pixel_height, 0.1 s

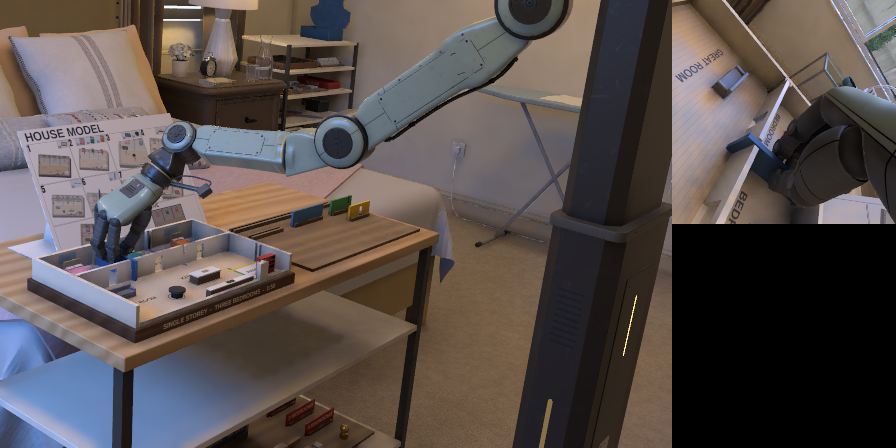R -378 599 1561, -22 97 12, -61 -4 -79, 1, tips 19 46 149, 31 66 150, 8 67 149, -13 51 67. Base. Camera 658, 3 30 95, 100 -10 0

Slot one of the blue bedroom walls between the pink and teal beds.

R115255058500500500502t500499500i500501500m500501500r500500500 B500500500
